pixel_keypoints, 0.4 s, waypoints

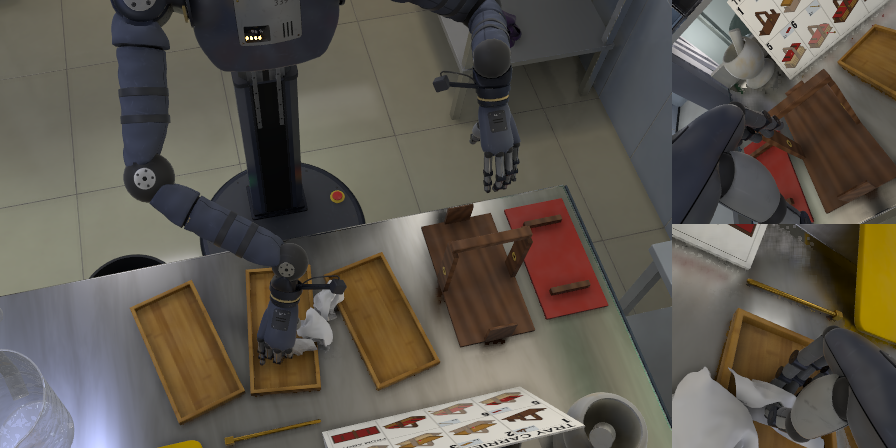R -100 260 1595, -1 49 87, -21 85 -48, 12, tips 16 29 124, 21 55 126, 4 57 126, -12 57 122, -28 90 109. L 297 -124 1551, -1 49 87, -21 -86 47, 96, tips 15 12 123, 21 -106 124, 4 -106 125, -13 -107 122, -28 -104 102. Base. Camera 2396, 1 -49 -87

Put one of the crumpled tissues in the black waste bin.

R449652499452676497451690501t499506500i500491498m500490499r500490500l500500500 B500500500
